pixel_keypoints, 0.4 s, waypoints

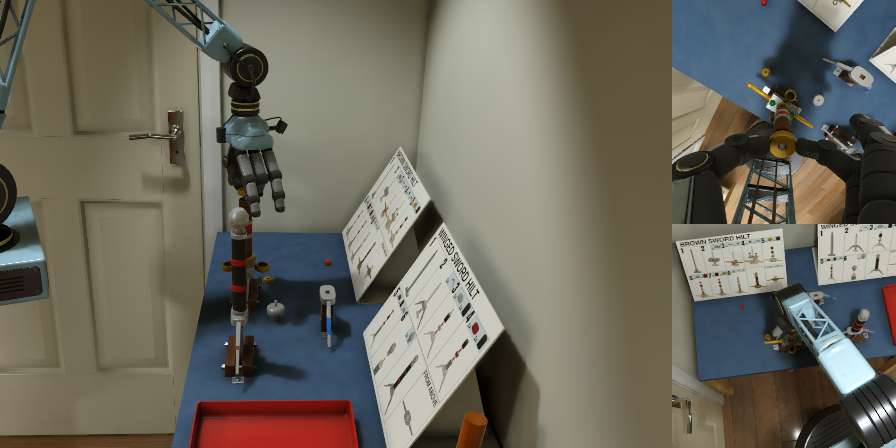R -197 -68 1550, -4 93 36, 56 32 -76, 28, tips 0 -29 157, 30 94 176, 0 23 160, -30 99 175. Camera 791, 4 -93 -37

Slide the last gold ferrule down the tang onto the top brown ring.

R409381503407456499414463507t500503499i500501500m500495498r500500500
